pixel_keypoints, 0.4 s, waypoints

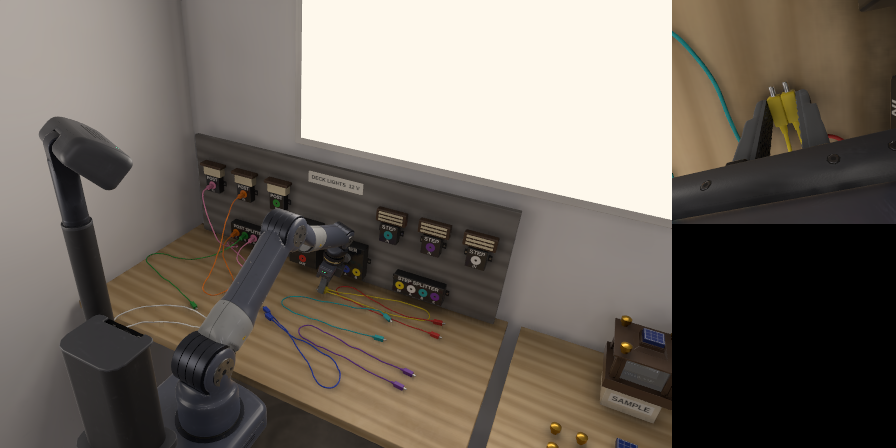R -43 212 1702, -26 79 55, 35 -45 82, 25. Base. Camera 1037, 4 -87 -49

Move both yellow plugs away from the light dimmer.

R457515476449561483451556471 B500500500
